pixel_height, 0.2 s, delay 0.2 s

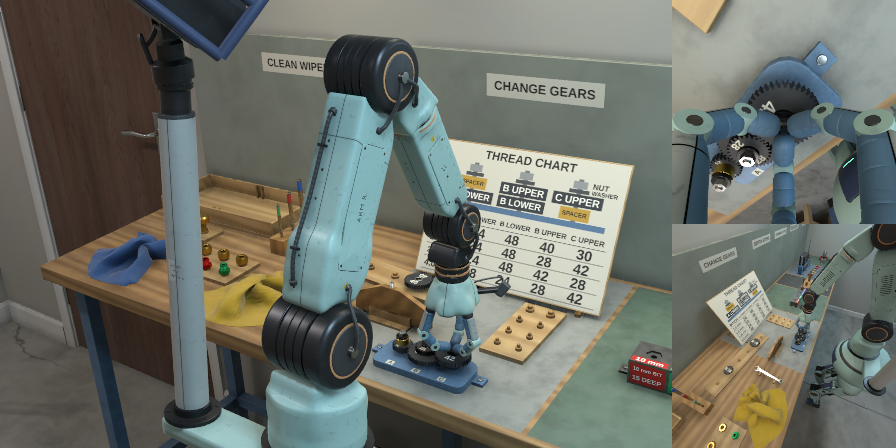R 155 810 1241, 0 100 -1, -43 -1 -90, 8, tips 0 -12 132, 10 6 132, -10 5 132. Base. Camera 863, -3 40 91, 100 7 0

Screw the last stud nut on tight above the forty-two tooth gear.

R452349053500480500509t500496500i504502500m496502500 B500500500
